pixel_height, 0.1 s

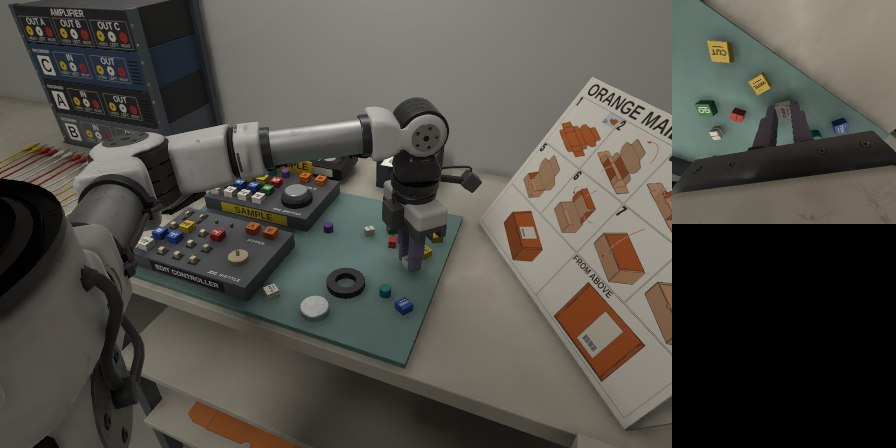R 101 457 556, 0 100 0, 36 0 -93, 19. Base. Camera 470, -2 57 82, 100 4 0

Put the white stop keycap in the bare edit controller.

R388245038500505500481 B500500500
